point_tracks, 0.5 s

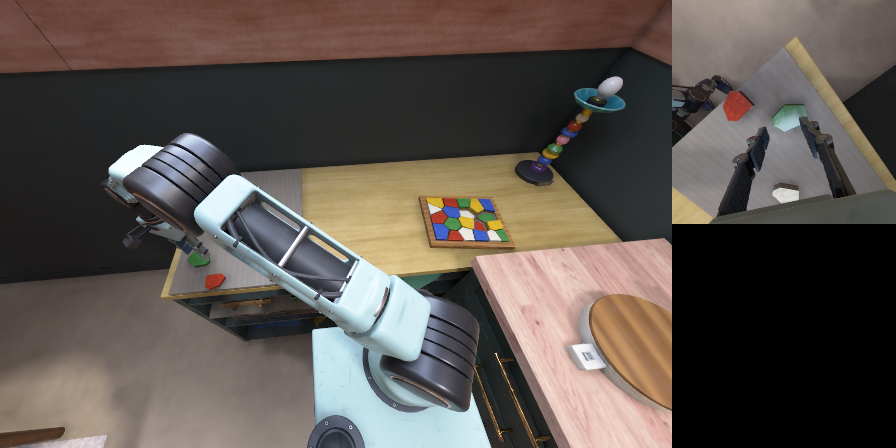R -435 83 732, 1 58 81, -95 -25 19, 55. Base. Head -6 54. Camera 1540, 0 -58 -81
0: (172.1, 228.0, 0.634)
1: (204.5, 253.2, 0.725)
2: (184.1, 246.7, 0.739)
base: (0.000, 0.000, 0.000)
head: (-0.099, 0.949)

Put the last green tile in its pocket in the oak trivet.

0: (172.1, 232.1, 0.649)
1: (203.3, 256.5, 0.740)
2: (183.4, 249.7, 0.754)
head: (-0.101, 0.946)
